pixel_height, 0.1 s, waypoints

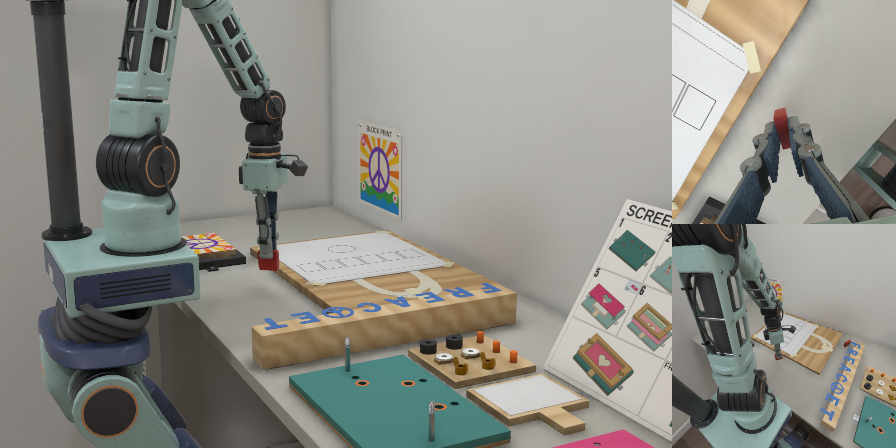R -141 487 1772, 1 100 -1, -30 -1 -96, 13. Base. Camera 586, 0 24 97, 100 1 0

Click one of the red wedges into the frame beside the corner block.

R243232099502459501487 B500500500
